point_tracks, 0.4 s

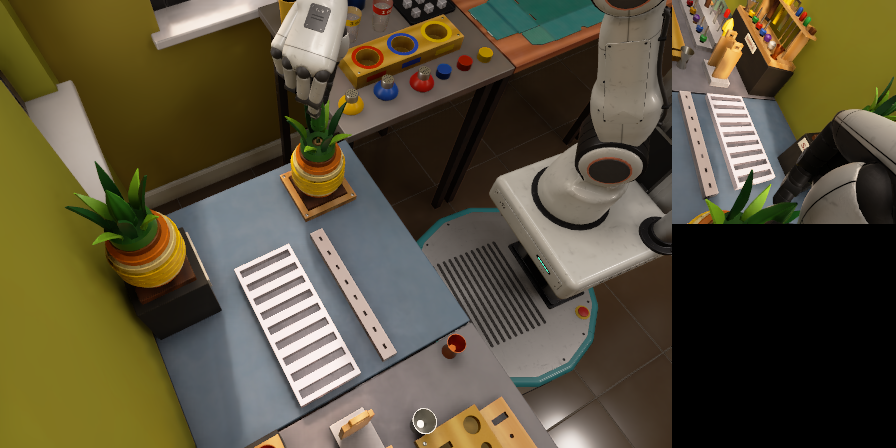R -32 -220 907, -9 51 85, -34 79 -51, 6, tips 22 47 176, 22 84 178, 10 65 89, -14 61 80, -31 59 72. Base. Camera 982, 4 -48 -88
0: (321.9, 49.2, 0.804)
1: (320.0, 97.7, 0.914)
2: (314.9, 107.2, 0.900)
3: (0.022, 0.047, 0.176)
4: (0.022, 0.084, 0.178)
5: (0.010, 0.065, 0.089)
6: (-0.014, 0.061, 0.080)
7: (-0.031, 0.059, 0.072)
base: (0.000, 0.000, 0.000)

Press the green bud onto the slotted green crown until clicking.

0: (321.3, 57.1, 0.819)
1: (319.5, 105.0, 0.927)
2: (315.6, 112.3, 0.916)
3: (0.023, 0.062, 0.172)
4: (0.024, 0.070, 0.174)
6: (-0.014, 0.062, 0.079)
7: (-0.030, 0.059, 0.072)
